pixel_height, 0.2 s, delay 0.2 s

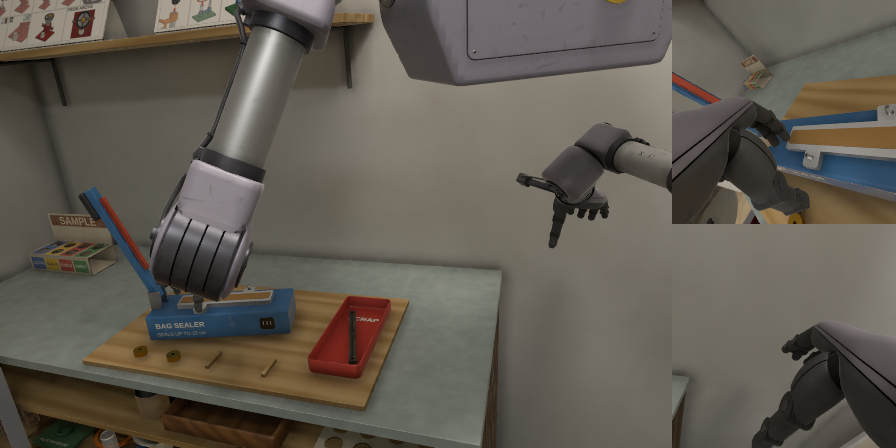R 435 398 961, 2 94 34, 68 -26 69, 96, tips 15 -12 123, 26 105 124, 5 106 125, -16 106 122, -40 102 103. L -339 451 897, -11 99 7, 60 13 -79, 65, tips 15 -4 125, 24 -82 125, 5 -86 125, -11 -40 66, -27 -38 60. Base. Camera 570, -3 34 94, 100 9 0

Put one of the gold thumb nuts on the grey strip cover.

R564225172 L152319103528421510477t500486500i499511500m500512500r500499500l500500500 B500500500
